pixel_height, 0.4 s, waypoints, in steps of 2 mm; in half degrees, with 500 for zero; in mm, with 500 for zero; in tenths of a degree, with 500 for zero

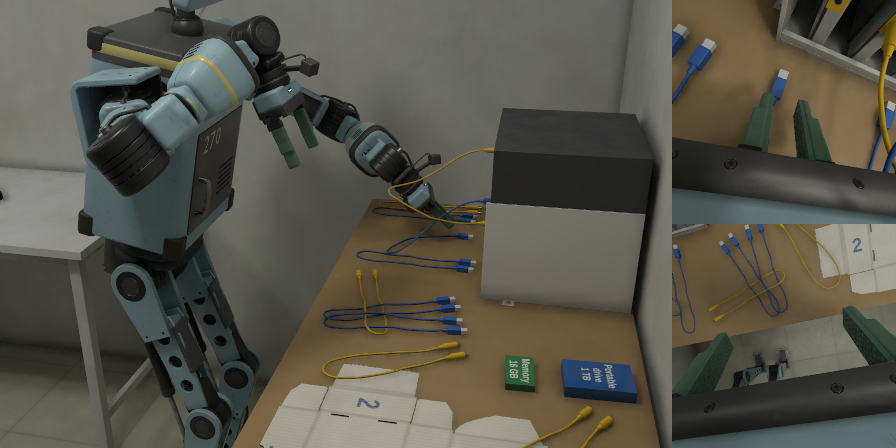R -66 417 1331, 38 92 -9, -24 0 -97, 110. L 261 732 1751, 71 71 -3, -5 0 -100, 22. Base. Camera 1632, -1 39 92, 100 2 0

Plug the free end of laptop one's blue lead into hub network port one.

R301150608 L459226441500518500500 B500500500
